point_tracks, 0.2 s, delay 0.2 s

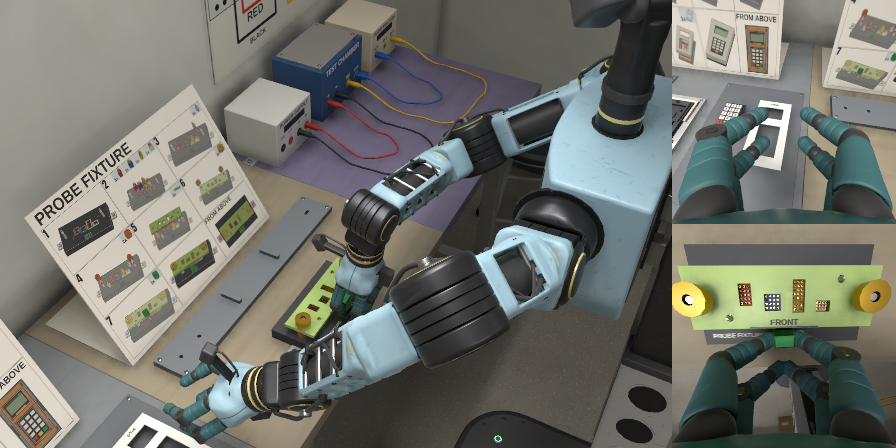R 33 138 1392, -9 67 74, 49 -62 62, 13, tips 18 -14 130, 19 15 131, -19 5 130, -19 -5 130. L -209 253 1165, -77 25 58, 33 -63 70, 32, tips 19 24 131, 19 -24 131, -19 -24 131, -19 24 131. Base. Camera 1080, 0 -74 -67
0: (362.3, 259.2, 1.304)
1: (349.9, 311.3, 1.382)
2: (359.1, 298.1, 1.402)
3: (0.018, -0.014, 0.130)
4: (0.019, 0.015, 0.131)
5: (-0.019, 0.005, 0.130)
6: (-0.019, -0.005, 0.130)
10: (247.7, 390.6, 1.095)
11: (195.6, 387.7, 1.183)
12: (178.9, 416.6, 1.147)
13: (0.019, 0.024, 0.131)
14: (0.019, -0.024, 0.131)
15: (-0.019, -0.024, 0.131)
16: (-0.019, 0.024, 0.131)
base: (0.000, 0.000, 0.000)

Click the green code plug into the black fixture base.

0: (362.2, 260.8, 1.306)
1: (351.8, 310.2, 1.388)
2: (357.4, 302.2, 1.400)
3: (0.018, 0.011, 0.116)
4: (0.019, -0.026, 0.102)
5: (-0.019, -0.030, 0.101)
6: (-0.019, 0.030, 0.101)
10: (247.7, 390.8, 1.095)
11: (195.6, 387.8, 1.183)
12: (178.8, 416.9, 1.146)
13: (0.019, 0.025, 0.131)
14: (0.019, -0.025, 0.131)
15: (-0.019, -0.023, 0.131)
